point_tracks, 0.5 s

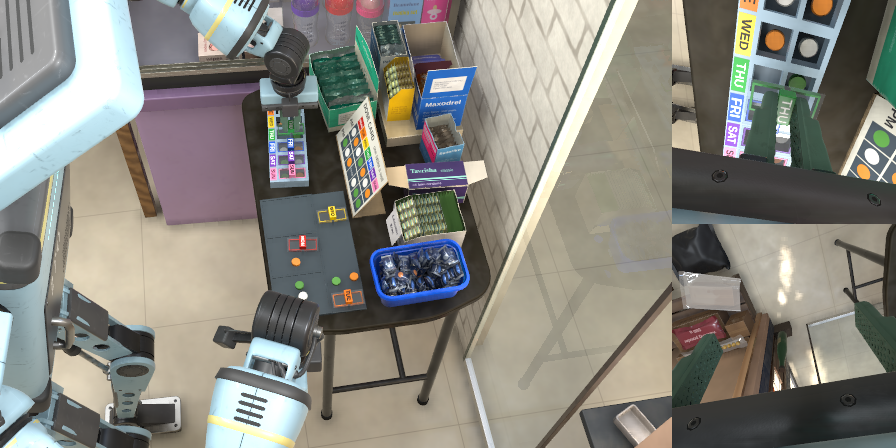R -67 232 1167, -2 52 85, -6 -85 52, 110. L -94 -206 1658, -1 53 85, 100 -6 6, 12. Base. Camera 2066, 2 -52 -85
0: (286.9, 349.9, 1.065)
1: (290.7, 425.6, 1.134)
2: (287.8, 340.5, 1.201)
10: (287.7, 84.4, 1.555)
11: (297.5, 122.9, 1.658)
12: (282.0, 123.8, 1.657)
base: (0.000, 0.000, 0.000)

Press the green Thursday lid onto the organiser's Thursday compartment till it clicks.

0: (287.0, 349.9, 1.065)
1: (290.8, 425.6, 1.133)
2: (287.9, 340.5, 1.201)
10: (287.2, 82.8, 1.559)
11: (296.2, 121.3, 1.662)
12: (282.5, 122.1, 1.660)
